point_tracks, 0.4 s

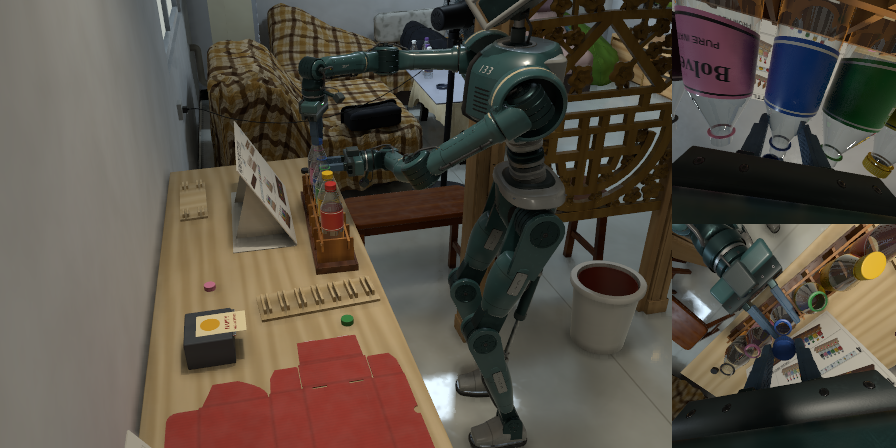R -56 -256 1883, 6 87 48, -29 48 -83, 30. L -43 -179 1920, -99 10 -10, 14 47 -87, 40. Base. Camera 971, -4 -88 -48
0: (313.3, 97.8, 1.825)
1: (318.9, 133.9, 1.903)
2: (313.6, 140.0, 1.862)
10: (359.8, 160.3, 1.932)
11: (322.0, 167.9, 1.894)
12: (319.7, 160.2, 1.946)
base: (0.000, 0.000, 0.000)

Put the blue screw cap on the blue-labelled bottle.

0: (318.0, 108.1, 1.836)
1: (322.7, 143.9, 1.912)
2: (318.4, 149.3, 1.877)
10: (359.8, 160.2, 1.932)
11: (321.8, 167.5, 1.897)
12: (319.8, 160.6, 1.944)
